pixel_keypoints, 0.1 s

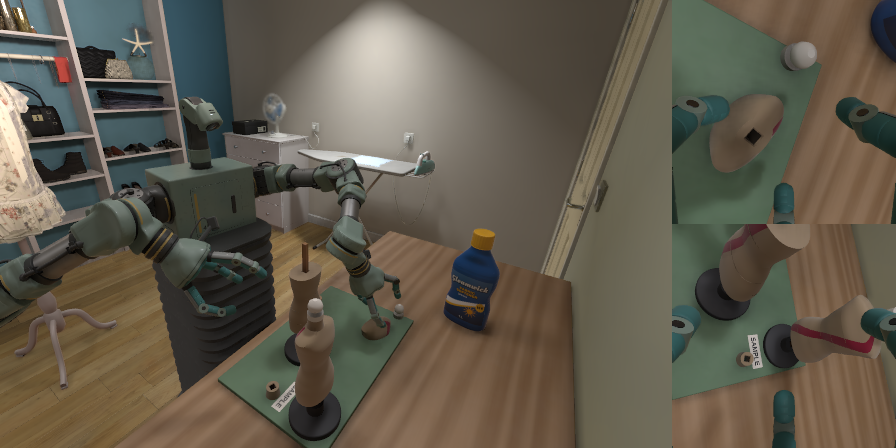R -193 134 627, 72 58 39, 34 19 -92, 103, tips 0 -74 147, 60 35 147, -31 18 147. L 126 224 868, 43 74 52, 83 -55 9, 91, tips 0 51 147, 46 -26 147, -49 -28 147. Base. Camera 647, 3 -92 -40

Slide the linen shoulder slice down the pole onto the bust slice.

R348551500401582504405619495t500499500i500500500m500500500 L529580502560605504530638502t500500500i499500500m500500500 B500500500
